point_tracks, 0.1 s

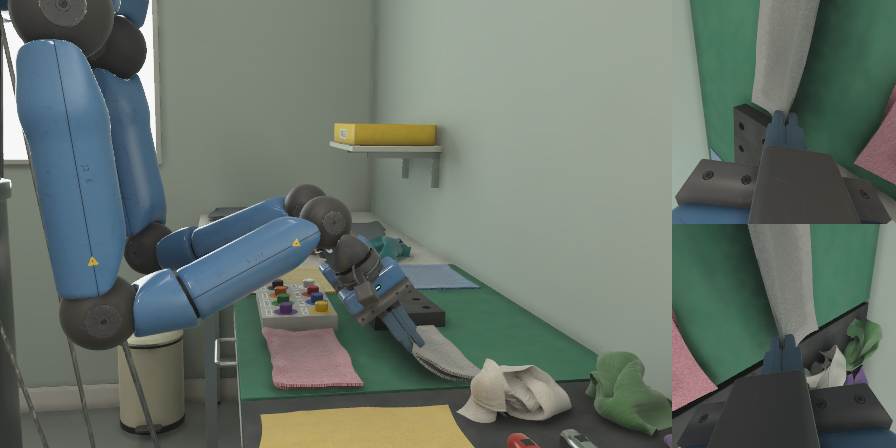R 113 174 999, 57 79 23, 80 -60 6, 5. L 80 145 1180, 58 78 23, -80 60 -6, 5. Base. Camera 1181, 1 -99 -15
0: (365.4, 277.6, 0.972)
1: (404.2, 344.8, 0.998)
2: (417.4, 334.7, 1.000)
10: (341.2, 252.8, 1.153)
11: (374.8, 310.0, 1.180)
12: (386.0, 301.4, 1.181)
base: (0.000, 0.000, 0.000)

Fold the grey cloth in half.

0: (352.5, 288.8, 0.971)
1: (397.1, 352.0, 0.998)
2: (407.3, 343.2, 0.999)
10: (330.0, 262.3, 1.152)
11: (368.5, 316.1, 1.179)
12: (377.1, 308.6, 1.180)
